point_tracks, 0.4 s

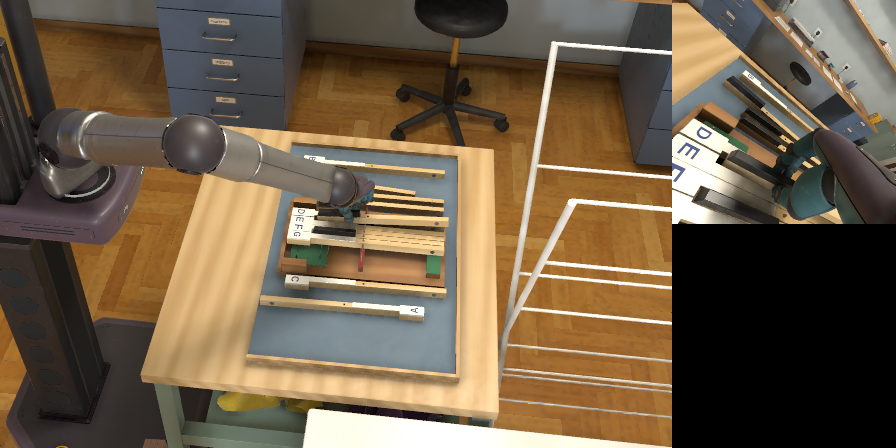R 33 -23 1939, 10 66 75, 23 -75 63, 6, tips 14 35 124, 24 56 125, 8 57 126, -10 43 56, -22 42 51. Base. Camera 1456, 2 -70 -72
0: (344.5, 174.1, 1.849)
1: (348.5, 216.9, 1.930)
2: (351.2, 208.0, 1.947)
3: (0.014, 0.035, 0.124)
4: (0.024, 0.056, 0.125)
5: (0.008, 0.057, 0.126)
6: (-0.010, 0.043, 0.056)
7: (-0.022, 0.042, 0.051)
base: (0.000, 0.000, 0.000)

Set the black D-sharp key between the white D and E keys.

0: (343.6, 176.5, 1.853)
1: (348.7, 217.9, 1.936)
2: (350.7, 211.1, 1.949)
3: (0.017, 0.059, 0.115)
4: (0.022, 0.046, 0.121)
5: (0.005, 0.044, 0.119)
6: (-0.011, 0.043, 0.056)
7: (-0.021, 0.041, 0.051)
